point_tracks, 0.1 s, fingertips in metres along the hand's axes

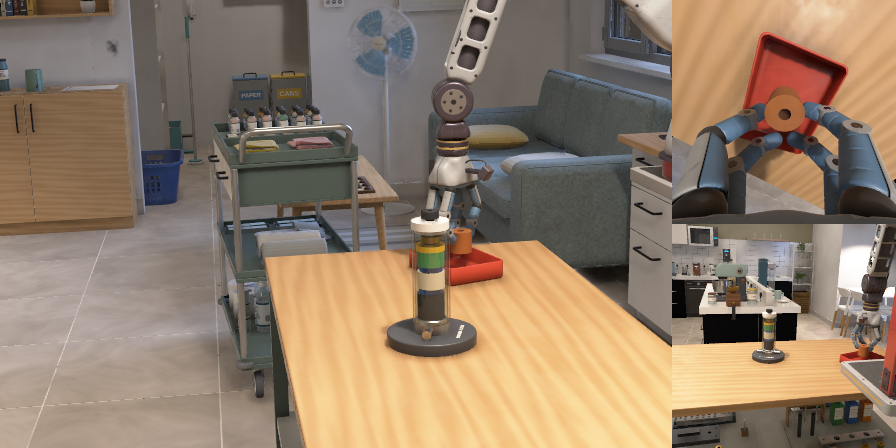R 222 15 2055, 3 97 23, -69 19 -70, 36, tips 18 -25 147, 18 27 147, -18 11 143, -18 -10 142. Camera 572, -3 -97 -23
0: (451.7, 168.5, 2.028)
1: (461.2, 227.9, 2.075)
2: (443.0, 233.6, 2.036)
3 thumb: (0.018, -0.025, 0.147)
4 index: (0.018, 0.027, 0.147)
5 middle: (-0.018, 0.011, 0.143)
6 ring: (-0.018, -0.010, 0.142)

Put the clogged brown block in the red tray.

0: (451.4, 181.2, 2.033)
1: (458.6, 240.9, 2.075)
2: (445.2, 245.3, 2.046)
3 thumb: (0.018, -0.014, 0.144)
4 index: (0.018, 0.010, 0.143)
